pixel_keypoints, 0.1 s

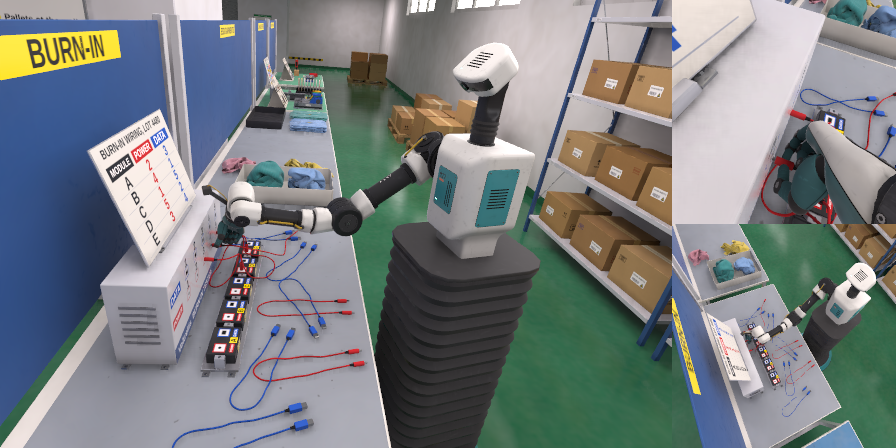R -380 78 1288, -43 90 7, -8 -12 99, 0, tips 17 36 105, 19 56 107, 7 45 62, -10 43 55, -22 42 51. Base. Camera 1619, 8 -89 -44

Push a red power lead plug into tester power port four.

R394485498378536494379534501t503516490i504485491m500500500r500499500l500500500 B500500500
